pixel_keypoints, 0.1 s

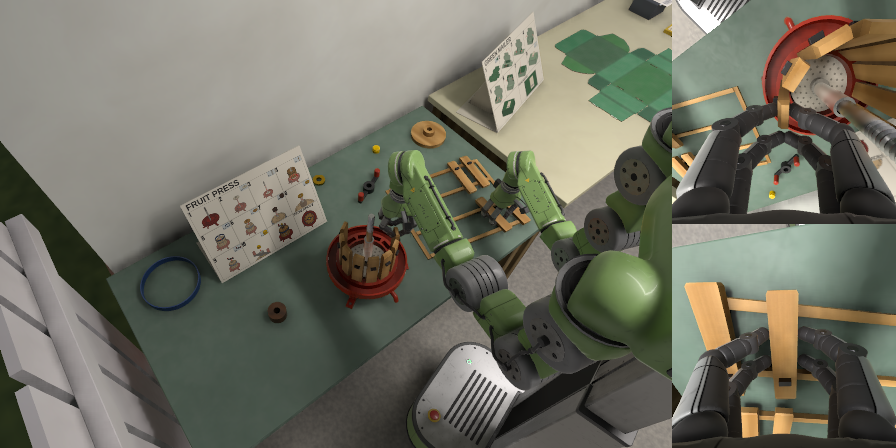R 536 -29 1514, 0 56 83, -86 42 -28, 31, tips 19 -23 147, 18 23 147, -18 24 147, -18 -24 147. L 165 10 1266, 0 56 83, -99 9 -6, 7, tips 19 10 146, 18 -12 146, -18 -4 146, -18 7 146. Base. Camera 1220, 0 -56 -83

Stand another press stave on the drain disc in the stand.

R669452500662483498654488502t500505500i500494500m500494500r500505500 L563467503551506503563504503t500501500i500499500m500499500r500501500 B500500500
